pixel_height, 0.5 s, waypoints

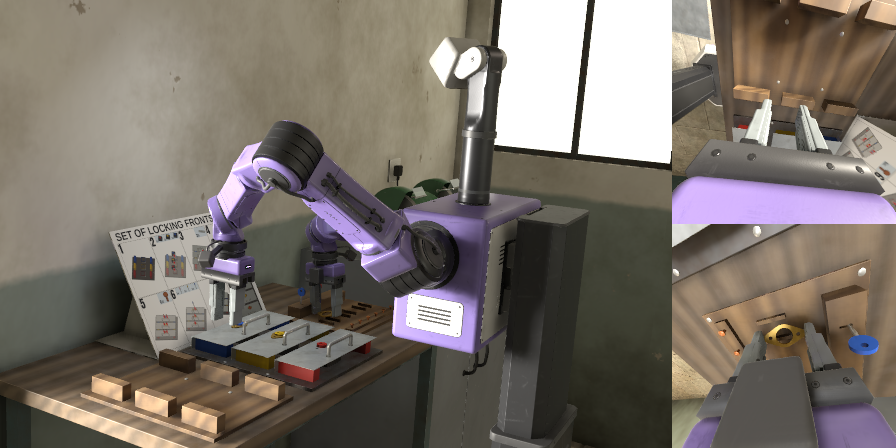R 13 639 2138, 9 99 -7, -77 11 62, 56. L -185 510 1627, 0 100 0, -85 0 52, 36. Base. Camera 667, 1 19 98, 100 -6 0

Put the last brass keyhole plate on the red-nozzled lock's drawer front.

R336297095505576503490 L226315158 B500500500
